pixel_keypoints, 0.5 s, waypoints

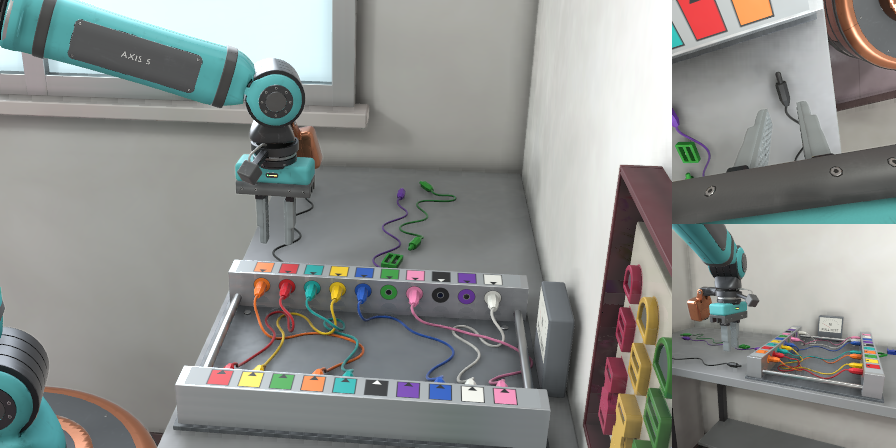R -90 16 1379, 0 91 42, -99 -7 13, 27. Camera 651, 0 -91 -41

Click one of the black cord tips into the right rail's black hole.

R439455514456563514425560513
